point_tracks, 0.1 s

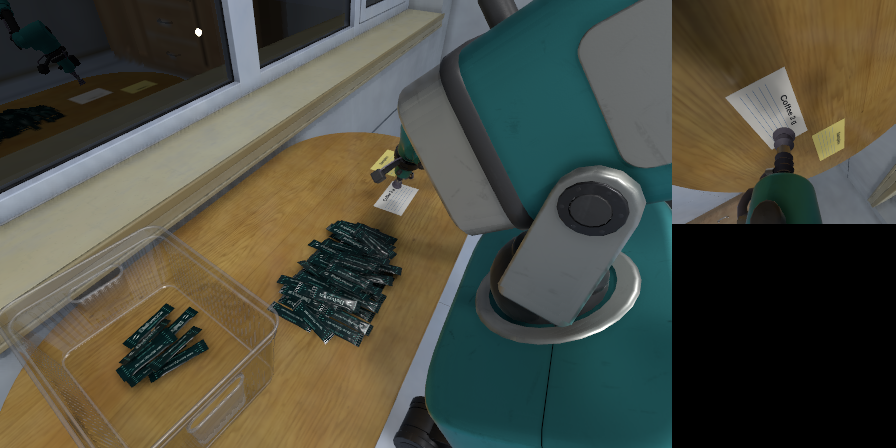R 153 -98 930, -10 47 88, -77 -60 23, 40. Camera 591, 2 -75 -67
0: (409.1, 153.5, 0.825)
1: (405.5, 190.9, 0.923)
2: (386.3, 177.2, 0.937)

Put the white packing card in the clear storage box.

0: (407.6, 151.6, 0.843)
1: (406.2, 191.9, 0.932)
2: (386.7, 179.6, 0.950)
